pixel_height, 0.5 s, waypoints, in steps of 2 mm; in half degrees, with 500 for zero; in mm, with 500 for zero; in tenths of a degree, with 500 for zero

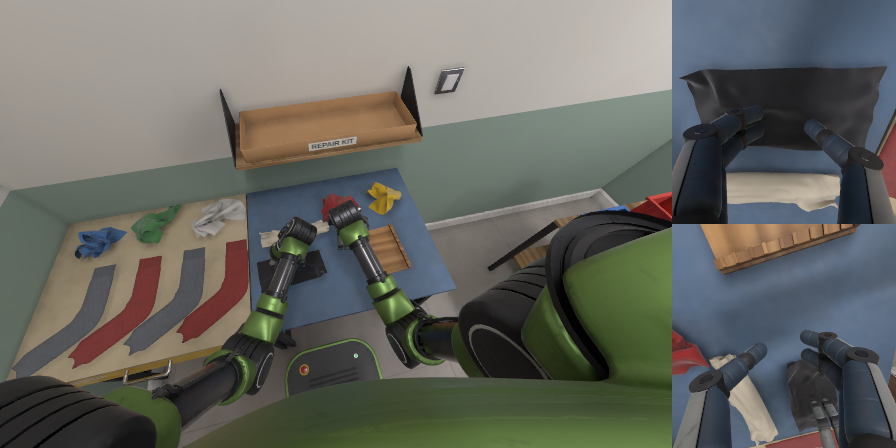R 23 792 421, 2 100 -9, 9 -10 -99, 36, tips 0 -27 146, 12 26 147, -12 26 147. L -168 840 336, 2 100 -1, -98 2 -17, 44, tips 0 31 145, 12 -30 146, -12 -30 146. Base. Camera 1669, 0 85 52, 100 0 0

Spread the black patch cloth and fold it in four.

R344240438504501501501t500500500i500500500m500500500 L291268402501495500501t500500500i500500500m500500500 B500500500
